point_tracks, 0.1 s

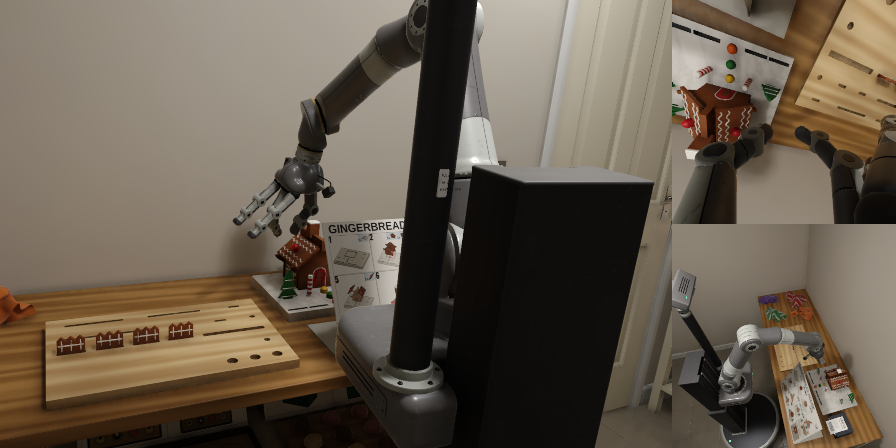R -116 6 1369, -29 87 39, -72 7 -69, 28, tips 0 -27 177, 30 123 159, 0 25 179, -30 123 159. Base. Camera 594, 7 -96 -26
0: (299.7, 180.3, 1.322)
1: (294.0, 225.0, 1.386)
2: (278.3, 226.5, 1.352)
3: (0.000, -0.027, 0.177)
4: (0.030, 0.123, 0.159)
5: (0.000, 0.025, 0.179)
6: (-0.030, 0.123, 0.159)
base: (0.000, 0.000, 0.000)

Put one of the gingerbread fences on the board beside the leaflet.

0: (299.8, 180.3, 1.322)
1: (308.1, 223.6, 1.417)
2: (262.9, 228.0, 1.321)
3: (0.000, -0.081, 0.180)
4: (0.030, 0.099, 0.175)
5: (0.000, 0.074, 0.183)
6: (-0.030, 0.100, 0.175)
